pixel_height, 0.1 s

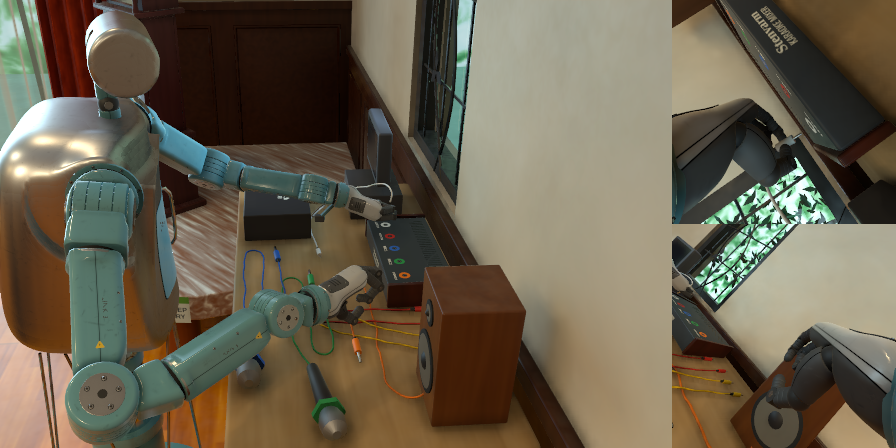R 69 668 985, 53 74 41, 59 -67 44, 15, tips 17 26 106, 17 68 107, 6 43 74. L 153 757 1561, 72 26 65, -65 -8 76, 0, tips 17 -36 105, 19 -56 107, 6 -46 63. Base. Camera 862, 0 46 89, 100 -1 0

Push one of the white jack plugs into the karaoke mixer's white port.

R370303194t501501500i500500500m500500500 L389209100499499489500t503482490i504517489m500500500
